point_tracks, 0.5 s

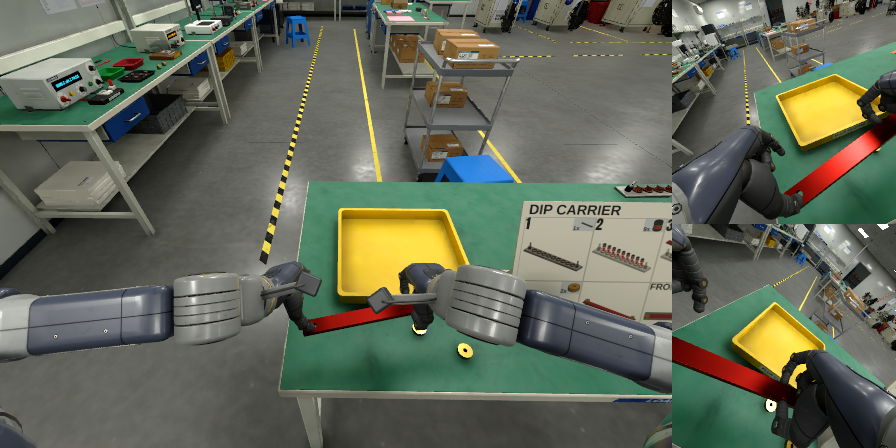R 138 153 525, 0 72 69, -1 -69 72, 11, tips 15 28 107, 24 63 109, 6 45 62, -10 43 56, -22 41 51. L -46 147 525, 38 68 63, 0 68 -73, 39, tips 15 -9 125, 15 -84 126, 6 -43 74, -9 -40 66, -21 -39 59. Base. Head 0 43. Camera 612, 0 -73 -68
0: (425.7, 266.5, 0.442)
1: (413.2, 315.5, 0.514)
2: (409.9, 300.1, 0.537)
3: (0.015, 0.028, 0.107)
4: (0.024, 0.063, 0.109)
5: (0.006, 0.045, 0.062)
6: (-0.010, 0.043, 0.056)
7: (-0.022, 0.041, 0.051)
10: (275.7, 266.0, 0.449)
11: (308.1, 320.1, 0.503)
12: (310.4, 290.7, 0.547)
13: (0.015, -0.009, 0.125)
14: (0.015, -0.084, 0.126)
15: (0.006, -0.043, 0.074)
16: (-0.009, -0.040, 0.066)
17: (-0.021, -0.039, 0.059)
base: (0.000, 0.000, 0.000)
head: (0.000, 0.749)

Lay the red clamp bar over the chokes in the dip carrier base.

0: (425.9, 266.1, 0.442)
1: (412.8, 312.4, 0.518)
2: (410.6, 302.4, 0.532)
3: (0.019, 0.040, 0.100)
4: (0.021, 0.046, 0.099)
6: (-0.011, 0.043, 0.056)
7: (-0.021, 0.041, 0.051)
10: (276.7, 271.7, 0.446)
11: (309.1, 327.9, 0.497)
12: (311.6, 293.7, 0.546)
13: (0.015, -0.004, 0.125)
14: (0.015, -0.090, 0.125)
15: (0.006, -0.044, 0.074)
16: (-0.010, -0.040, 0.065)
17: (-0.021, -0.040, 0.059)
head: (0.002, 0.750)
